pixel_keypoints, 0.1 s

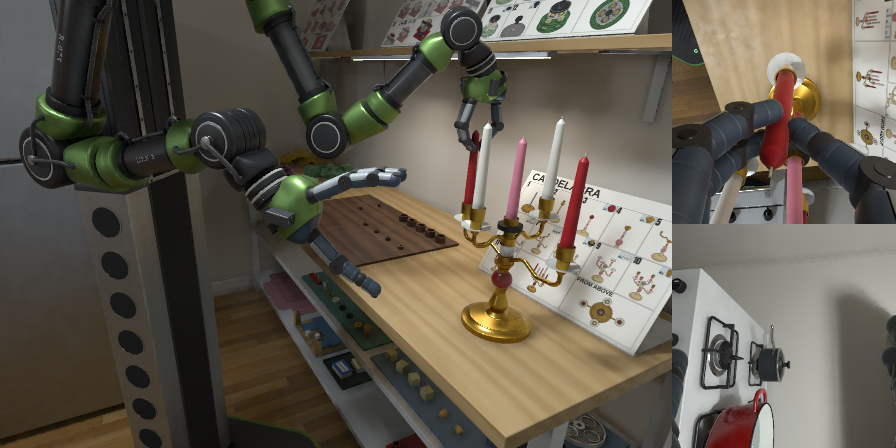R 52 13 508, 90 28 -34, 13 -91 -40, 126, tips 0 -75 146, 12 74 147, -12 74 147. L 303 -173 914, -4 94 34, 98 -2 19, 4, tips 0 10 145, 12 -9 147, -12 -13 147. Base. Camera 535, 0 -93 -36

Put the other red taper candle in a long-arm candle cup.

R457475500533591500553428500t500500500i500500500m500500500 L646297503642383503634384504t500491496i500507497m500510496 B500500500
